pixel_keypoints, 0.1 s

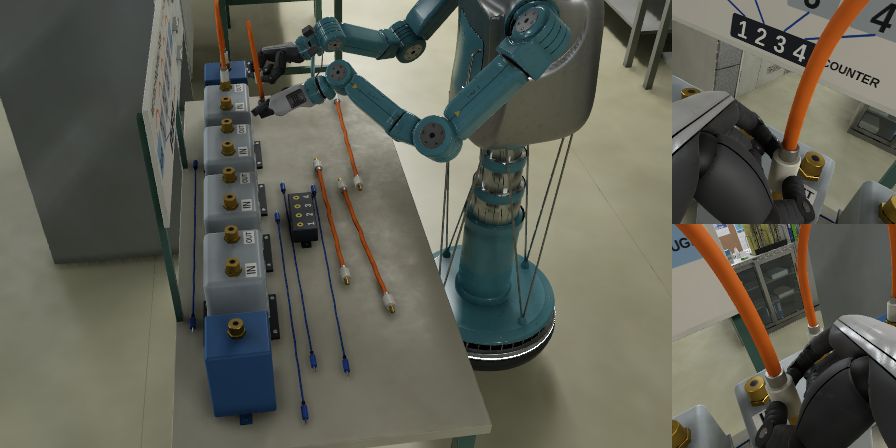R -202 -365 1954, -51 84 -17, -79 -38 47, 7, tips 18 31 107, 18 61 108, 6 45 63. L -184 -280 1852, -66 10 74, 61 -51 61, 8, tips 20 -31 107, 18 -62 108, 6 -45 62. Base. Camera 1204, -1 -78 -63

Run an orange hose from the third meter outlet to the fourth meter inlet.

R445230500423288501418285499t501517491i504482490m500500500 L454310500427324499421329501t500492496i502510495m500500500
